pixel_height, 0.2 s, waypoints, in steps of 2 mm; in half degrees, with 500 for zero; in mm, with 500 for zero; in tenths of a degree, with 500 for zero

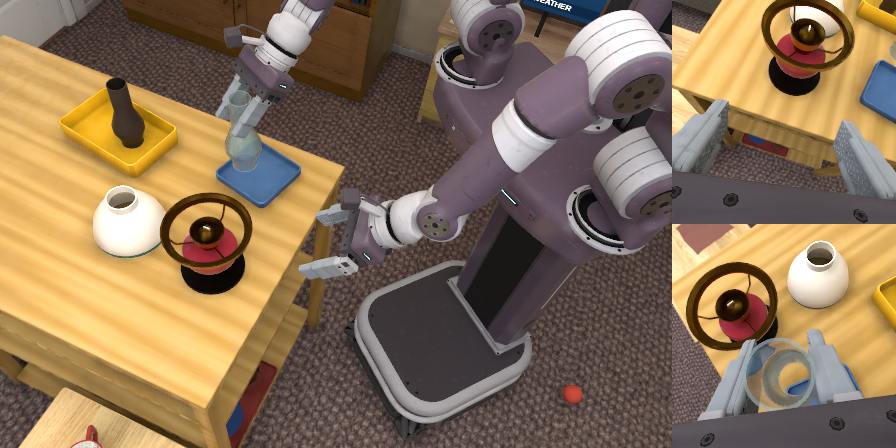R -118 719 715, -51 76 -40, -62 0 79, 42. L 35 759 497, -72 67 17, 23 0 97, 94. Base. Camera 1752, 7 81 58, 100 -8 0

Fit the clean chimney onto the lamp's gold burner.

R218132526499491500490 L318243496500500500500 B500500500
